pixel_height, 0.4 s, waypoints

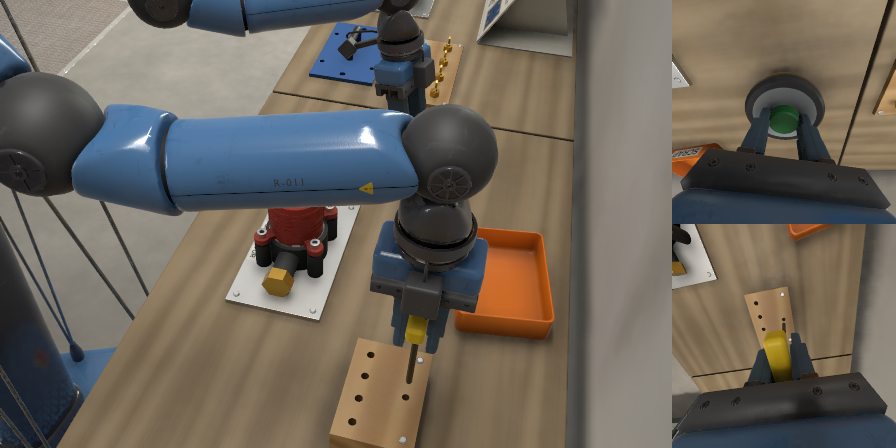R 89 548 414, -1 100 0, 97 1 -26, 22. L 128 649 900, 17 98 -12, 55 1 83, 39. Base. Camera 711, 1 70 72, 100 -2 0

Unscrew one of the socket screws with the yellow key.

R416331164500500500478 L408131049500500499490 B500500500
